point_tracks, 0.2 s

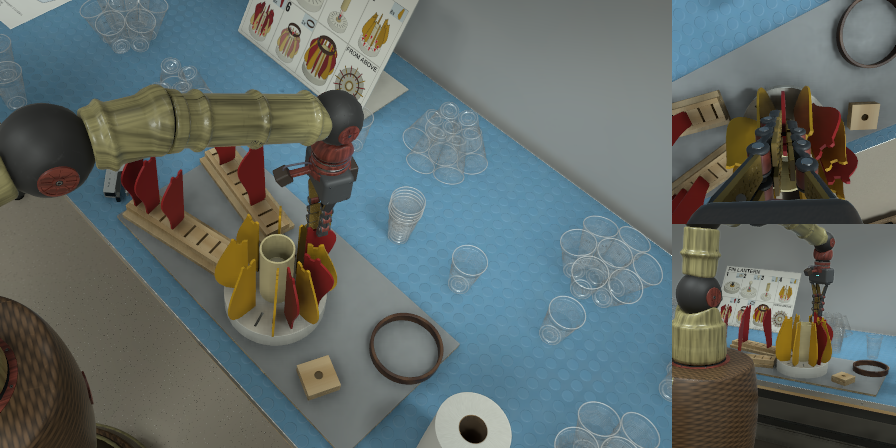R -27 3 1264, -10 58 81, 37 77 -51, 3. Base. Camera 2096, 9 -58 -81
0: (325.9, 182.8, 1.167)
1: (317.6, 219.5, 1.270)
2: (322.2, 229.3, 1.258)
base: (0.000, 0.000, 0.000)

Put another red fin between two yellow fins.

0: (325.8, 184.8, 1.171)
1: (317.9, 221.8, 1.272)
2: (321.8, 230.3, 1.262)
